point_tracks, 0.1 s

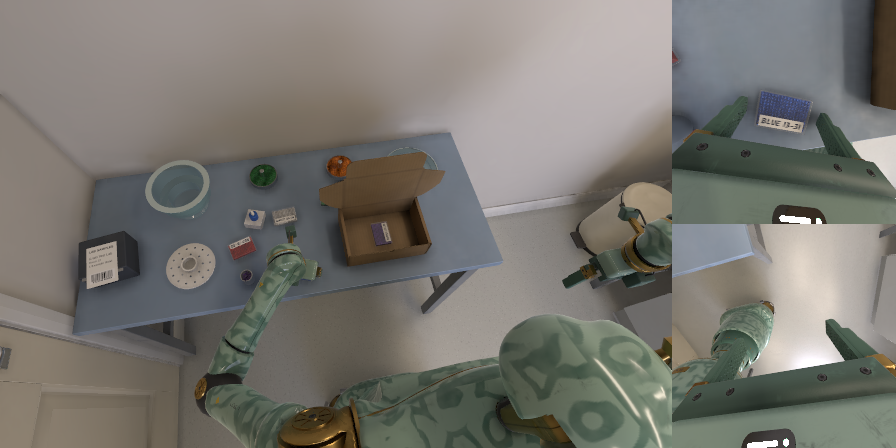R 554 115 755, -1 45 89, 98 -16 9, 110. L -98 124 971, 5 18 98, 98 16 -8, 97. Base. Camera 945, 1 -45 -89
0: (637.4, 256.1, 0.648)
1: (565.9, 281.9, 0.749)
2: (621.8, 271.5, 0.761)
10: (291.8, 265.6, 0.853)
11: (320.0, 271.9, 0.967)
12: (278.7, 264.5, 0.976)
base: (0.000, 0.000, 0.000)

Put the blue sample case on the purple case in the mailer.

0: (637.4, 256.1, 0.648)
1: (566.0, 281.9, 0.749)
2: (621.9, 271.4, 0.761)
10: (292.1, 266.3, 0.857)
11: (320.1, 272.3, 0.971)
12: (278.9, 265.0, 0.980)
